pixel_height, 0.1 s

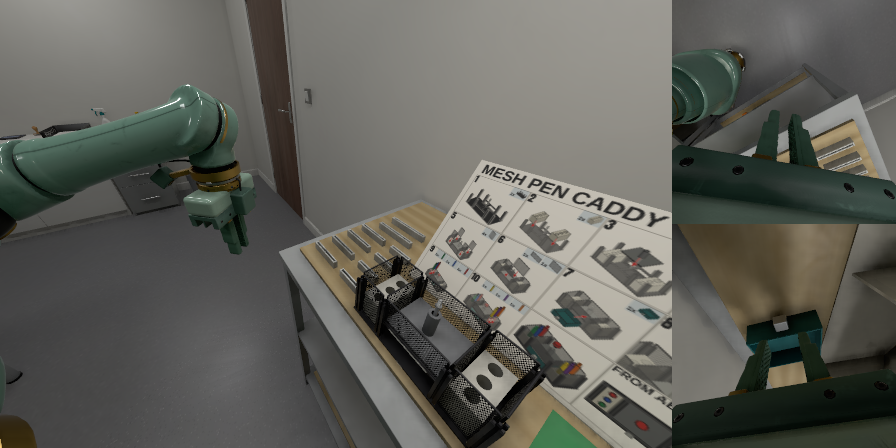R 568 352 276, -31 88 36, -78 -2 -63, 34. L -183 266 328, 0 100 -1, 22 1 98, 13. Base. Camera 429, 0 56 83, 100 0 0

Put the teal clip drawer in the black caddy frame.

R631295075501500500500 L237243163 B500500500
